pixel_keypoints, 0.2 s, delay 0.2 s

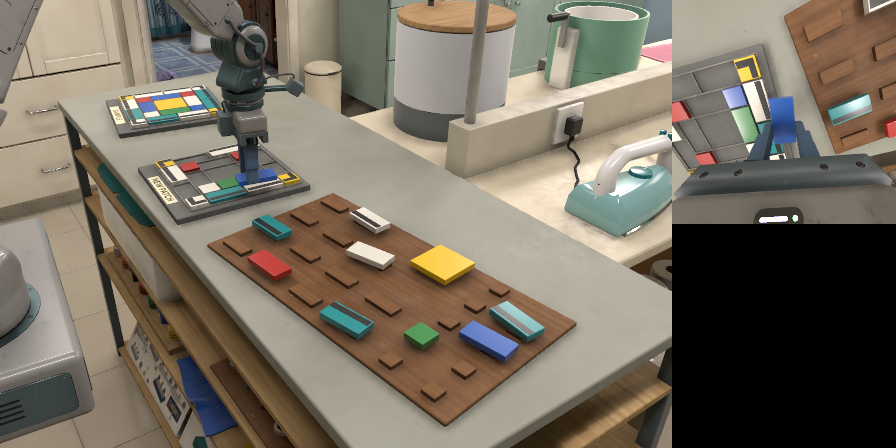R -150 -90 1126, 0 86 51, 36 47 -80, 32. Base. Camera 561, 0 -86 -51

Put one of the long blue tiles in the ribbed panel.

R380302575382388566390400576 B500500500
